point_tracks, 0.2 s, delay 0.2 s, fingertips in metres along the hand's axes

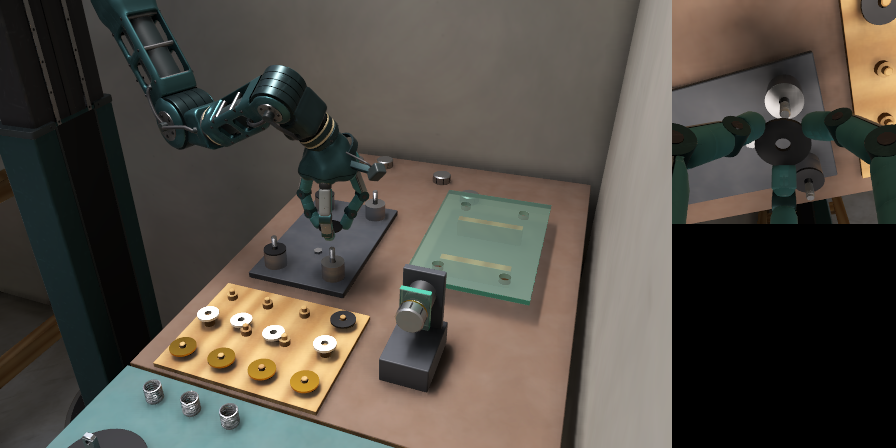R -8 1 996, 3 86 51, -93 22 -31, 32, tips 0 -23 152, 20 11 152, -23 13 152. Base. Camera 619, -3 -86 -51
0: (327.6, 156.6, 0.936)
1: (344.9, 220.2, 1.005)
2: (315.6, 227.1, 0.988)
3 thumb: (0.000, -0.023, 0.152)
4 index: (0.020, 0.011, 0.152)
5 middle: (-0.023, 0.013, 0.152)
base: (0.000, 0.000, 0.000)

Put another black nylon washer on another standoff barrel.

0: (328.4, 175.7, 0.949)
1: (341.4, 238.2, 1.015)
2: (320.8, 243.2, 1.004)
3 thumb: (0.000, -0.012, 0.148)
4 index: (0.005, 0.003, 0.145)
5 middle: (-0.008, 0.004, 0.145)
